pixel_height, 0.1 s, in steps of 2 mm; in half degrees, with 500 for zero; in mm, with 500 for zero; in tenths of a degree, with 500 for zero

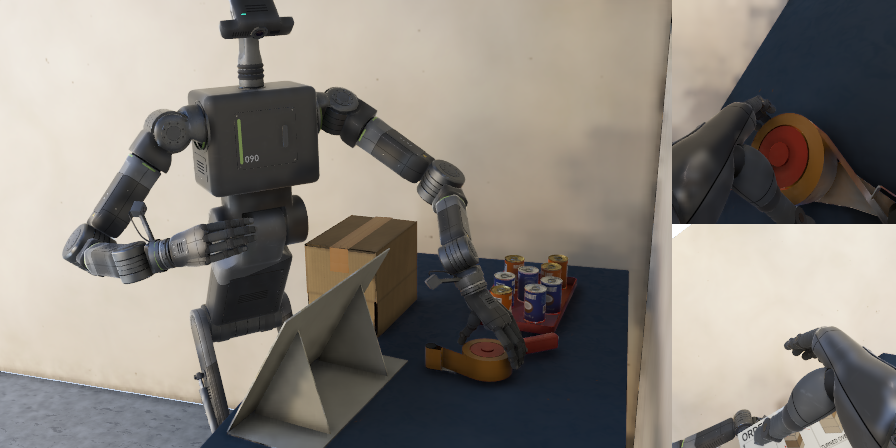R -205 465 1467, 90 0 44, 40 -42 -81, 96, tips 15 -12 123, 21 106 124, 4 106 125, -12 107 122, -28 105 102. L 297 790 1539, -2 100 4, -65 -5 76, 96, tips 14 24 117, 21 -125 111, 5 -118 119, -12 -115 117, -28 -112 97. Base. Camera 1592, -1 30 95, 100 4 0

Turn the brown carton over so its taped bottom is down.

R239229563t500500500i500500500m500500500r500500500l500500500 L486347408500500500500t501500499i500501501m499500500r500497499l500497498 B500500500
